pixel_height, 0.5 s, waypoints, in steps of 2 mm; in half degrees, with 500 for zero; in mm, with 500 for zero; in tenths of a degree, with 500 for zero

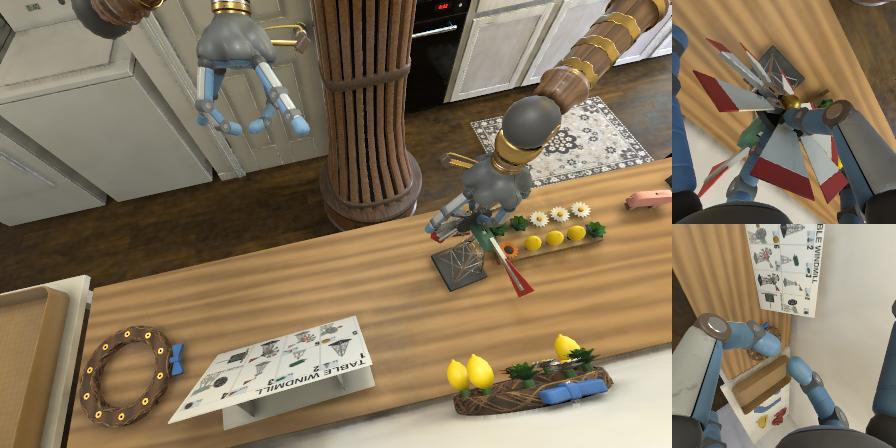R -200 404 404, -6 76 -64, -60 -54 -59, 17, tips 0 -19 163, 146 0 158, 0 18 163, -146 0 157. L 284 677 372, 1 100 -2, -33 2 94, 11, tips 0 14 176, 126 0 171, 0 -16 177, -125 0 172. Base. Camera 1754, -8 88 46, 100 9 0

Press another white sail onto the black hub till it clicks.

R244132675500500500501t500500500i500500500m500500499r500500500 L481209538488499537489t500464470i489500506m500552449r510500505 B500500500
